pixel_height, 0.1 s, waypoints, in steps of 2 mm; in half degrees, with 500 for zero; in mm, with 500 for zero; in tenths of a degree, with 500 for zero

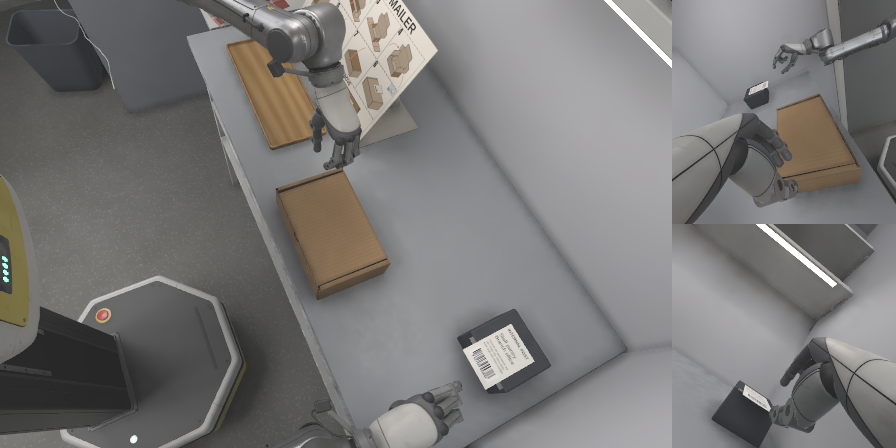R 250 701 25, 75 56 36, 50 -83 24, 18, tips 14 26 135, 17 74 135, 7 47 80, -10 43 71. L 44 681 468, -14 99 -7, -64 -4 77, 27, tips 15 -29 134, 25 -72 136, 6 -72 135, -11 -73 131. Base. Camera 1622, 9 90 42, 100 -10 0

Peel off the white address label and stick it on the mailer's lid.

R443390461500500500499t500500500i500500500m500500501r500500501 L321154471501507498501t500500499i500500500m500499500r500500500 B500499500
